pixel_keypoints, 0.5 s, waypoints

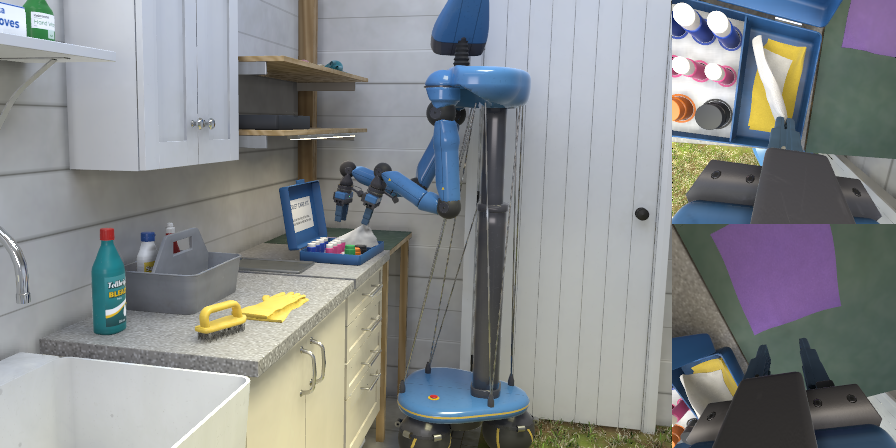R 21 -26 3279, -15 97 20, 43 -12 89, 43. L 123 -10 3049, -31 91 27, 32 -17 93, 2. Base. Camera 538, 1 -99 -14

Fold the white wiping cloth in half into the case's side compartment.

R508450507501490507508488506 L537452503528492501528493504 B500501500
